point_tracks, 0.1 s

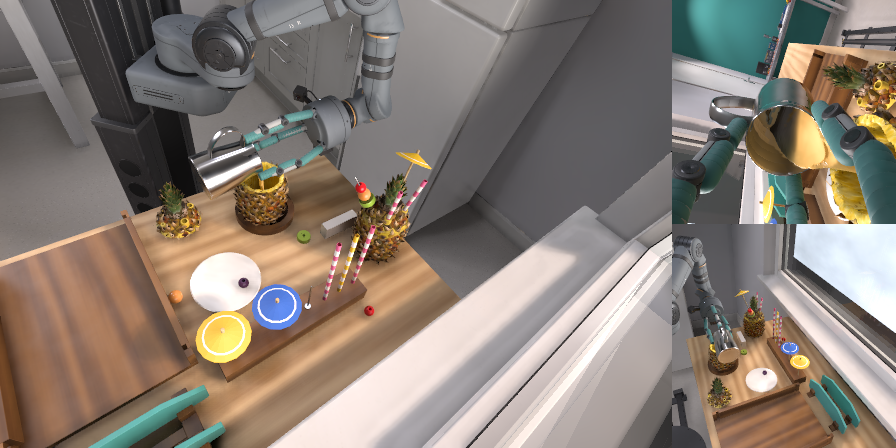R -157 -133 664, -81 46 -36, -53 -31 79, 70. Base. Camera 638, 15 -62 -77
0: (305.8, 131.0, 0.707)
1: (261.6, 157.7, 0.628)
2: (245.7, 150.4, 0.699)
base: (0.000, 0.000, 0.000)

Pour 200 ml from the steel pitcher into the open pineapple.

0: (306.4, 132.3, 0.712)
1: (260.9, 155.6, 0.637)
2: (247.6, 150.5, 0.691)
